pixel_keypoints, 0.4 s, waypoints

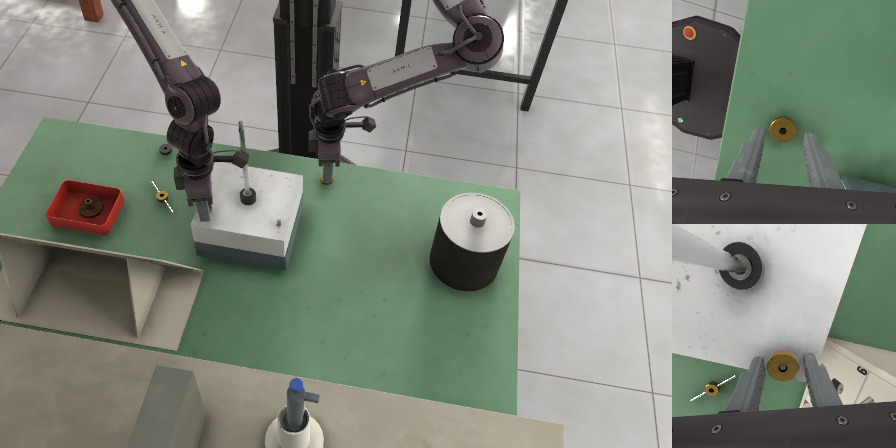R -270 -35 1420, -3 60 80, 15 79 -59, 38. L -20 -128 1617, -5 59 81, 2 81 -59, 38. Base. Camera 2025, 4 -60 -80

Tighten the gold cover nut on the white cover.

R361415500368463496369484505 L493364500491431500490403500 B500500500
